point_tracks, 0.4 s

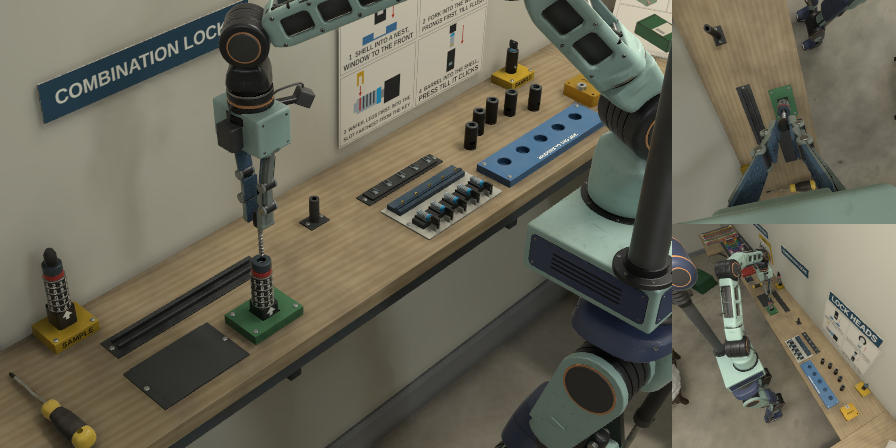R -112 -19 1597, 1 80 60, 70 42 -57, 17. Base. Camera 1154, 0 -80 -60
0: (252.4, 139.7, 1.525)
1: (248.5, 204.7, 1.607)
2: (265.8, 215.3, 1.586)
base: (0.000, 0.000, 0.000)

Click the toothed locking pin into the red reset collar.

0: (252.0, 147.4, 1.531)
1: (250.0, 212.9, 1.612)
2: (263.2, 221.2, 1.595)
